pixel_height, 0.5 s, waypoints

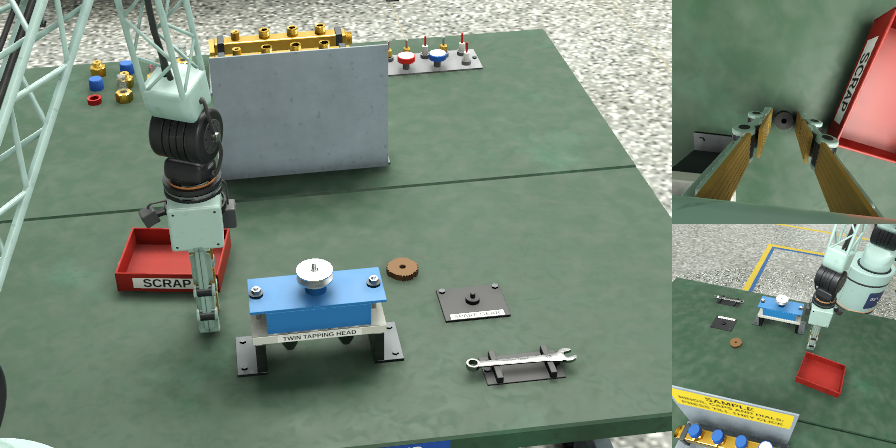R -244 1112 1379, 0 100 0, -10 0 99, 40. Base. Camera 1137, -2 57 82, 100 3 0

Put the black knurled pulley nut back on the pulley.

R208309025500500500460 B500500500
